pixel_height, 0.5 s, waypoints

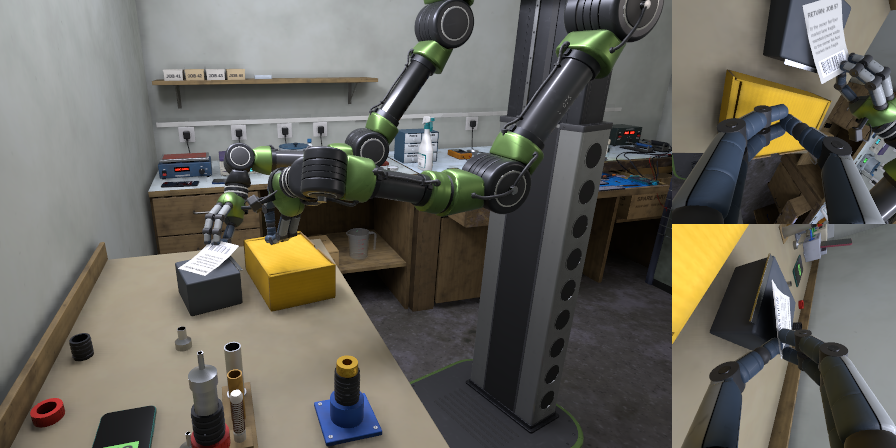R -278 381 949, -19 36 -91, -16 -93 -34, 0, tips 0 -10 145, 12 2 146, -12 4 145. L -129 331 860, -32 87 39, -54 -50 68, 0, tips 0 4 145, 12 -4 146, -12 -4 146. Base. Camera 485, 0 34 94, 100 0 0

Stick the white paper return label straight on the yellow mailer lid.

R217217152486501506500t500508496i500494497m500494497 L272233154t500498499i500501500m500502499
